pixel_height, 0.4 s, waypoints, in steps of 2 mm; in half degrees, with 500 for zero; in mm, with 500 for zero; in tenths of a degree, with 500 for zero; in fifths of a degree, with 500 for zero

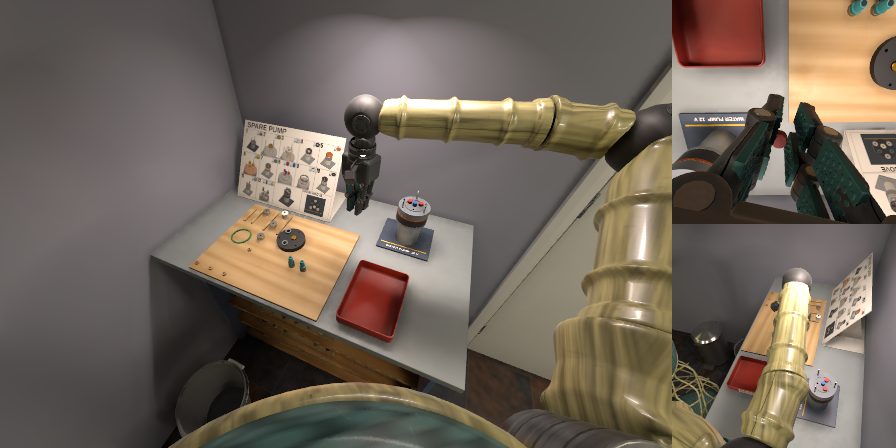R 59 433 546, 0 100 0, -76 0 65, 14. Base. Head -13 43. Camera 1522, 0 68 73, 100 0 0

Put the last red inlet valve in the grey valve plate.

R410192552500476499496 B500500500
